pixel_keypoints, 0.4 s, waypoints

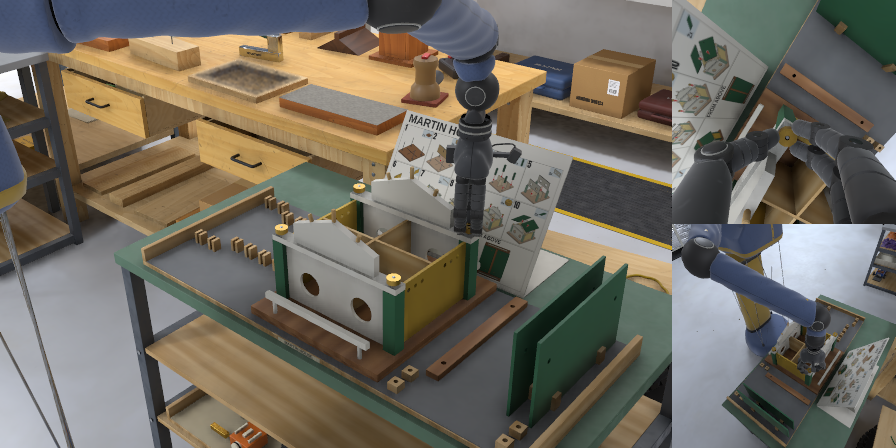R 256 -5 1581, 3 88 48, -22 47 -85, 14, tips 0 -17 175, 15 19 177, -15 19 178. Base. Camera 968, -3 -87 -49

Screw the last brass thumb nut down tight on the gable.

R637410499638493493629498505t500505498i500495498m500495498 B500500500
